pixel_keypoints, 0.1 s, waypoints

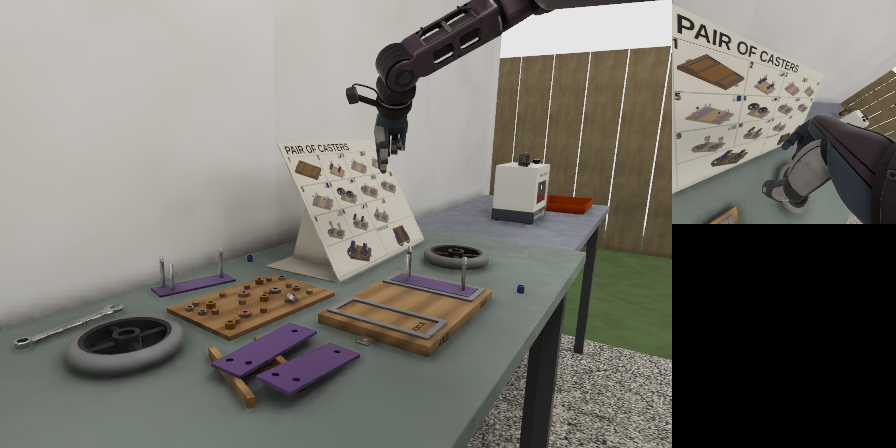R 92 -115 923, -1 98 22, 2 -22 98, 29, tips 13 11 104, 13 68 105, 5 37 63, -8 34 55, -17 33 50. Base. Camera 307, 1 -98 -21

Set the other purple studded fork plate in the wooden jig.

R547319499546414496544410502t500500500i500501500m500500500r500500500l499500500 B500499562
